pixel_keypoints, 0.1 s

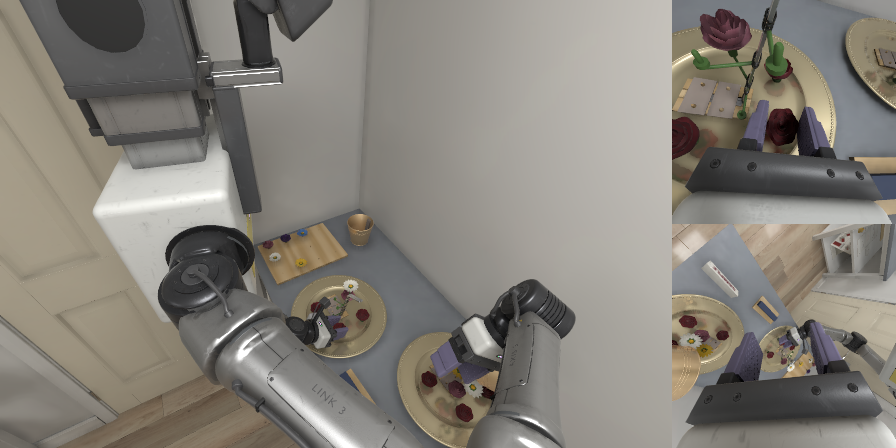R 208 253 571, -56 69 45, -81 -38 -44, 60. L 10 327 1027, 78 8 63, 48 57 -67, 37. Base. Camera 975, 0 -75 -66

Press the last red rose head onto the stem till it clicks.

R670656500 L471659501505660504499643498 B500500500
